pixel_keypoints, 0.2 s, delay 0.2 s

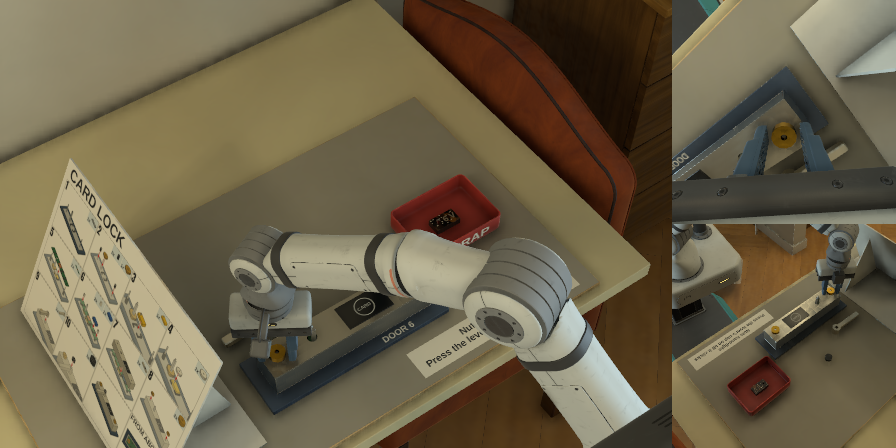R -86 185 1622, 4 62 78, -100 3 3, 33. Camera 2261, -3 -61 -79

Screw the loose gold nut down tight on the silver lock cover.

R433618500450679503431696496
